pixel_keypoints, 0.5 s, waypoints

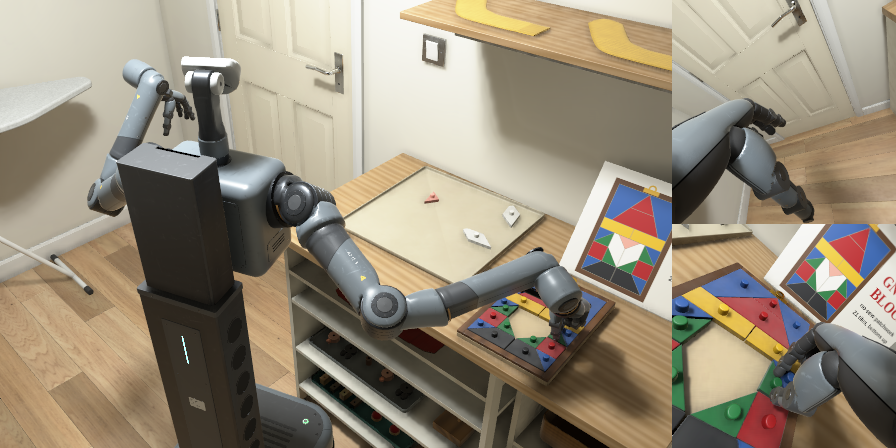R 511 242 1495, 2 82 57, 70 -42 58, 6, tips 16 29 124, 25 59 125, 6 44 70, -13 40 62. L -483 -307 2009, 3 82 57, -42 53 -74, 96, tips 17 13 122, 29 -106 123, 6 -107 125, -18 -107 121. Base. Camera 1105, -3 -82 -57

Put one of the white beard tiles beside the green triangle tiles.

R729576499716642498724631501t501495500i501510500m500500504r500500504 L336294500 B500500500
